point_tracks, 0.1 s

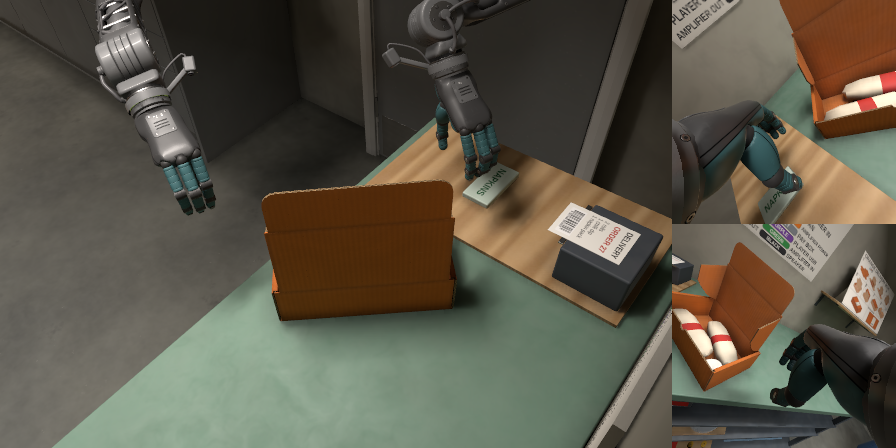R -205 -45 875, 21 81 55, 43 43 -79, 40, tips 15 19 124, 21 74 125, 4 74 125, -12 74 121. L 204 -112 968, 9 69 72, -43 -62 66, 72, tips 15 -3 124, 21 -91 126, 4 -91 125, -13 -91 122. Base. Camera 1608, -8 -67 -74
0: (171.2, 122.1, 0.808)
1: (195.2, 186.1, 0.898)
2: (204.9, 201.5, 0.851)
3: (0.015, 0.019, 0.124)
4: (0.021, 0.074, 0.125)
5: (0.004, 0.074, 0.125)
6: (-0.012, 0.074, 0.121)
10: (461.0, 95.6, 0.882)
11: (441.4, 141.7, 0.998)
12: (472.4, 171.8, 0.938)
13: (0.015, -0.003, 0.124)
14: (0.021, -0.091, 0.126)
15: (0.004, -0.091, 0.125)
16: (-0.013, -0.091, 0.122)
base: (0.000, 0.000, 0.000)

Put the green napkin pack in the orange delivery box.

0: (171.1, 122.1, 0.808)
1: (194.9, 186.1, 0.898)
2: (204.7, 201.5, 0.851)
3: (0.015, 0.020, 0.124)
4: (0.022, 0.074, 0.126)
6: (-0.012, 0.075, 0.121)
10: (481.2, 87.2, 0.897)
11: (457.0, 134.9, 1.012)
12: (495.6, 160.7, 0.955)
14: (0.021, -0.091, 0.125)
